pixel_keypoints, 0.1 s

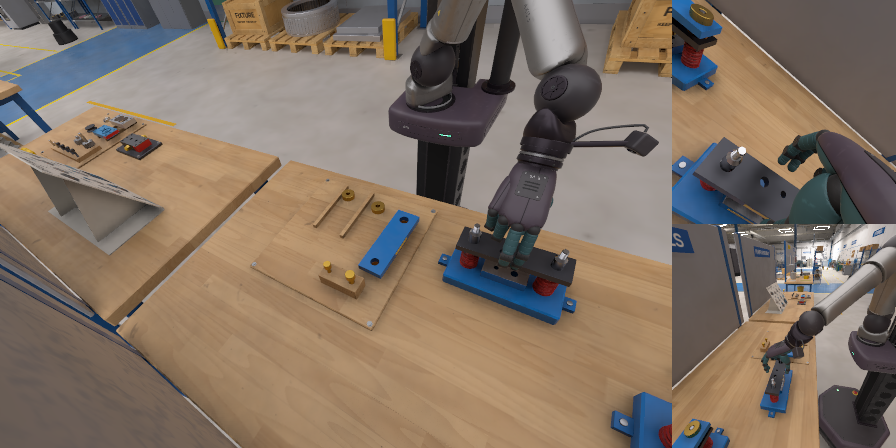R 304 36 528, 15 65 74, -54 68 -50, 62, tips 15 8 125, 24 85 126, 6 85 125, -10 41 64, -21 39 59. Base. Camera 575, -17 -66 -73

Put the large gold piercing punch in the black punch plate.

R691420432673483443661533444t500500500i500500500m500500500r500500502l500500500 B500500500
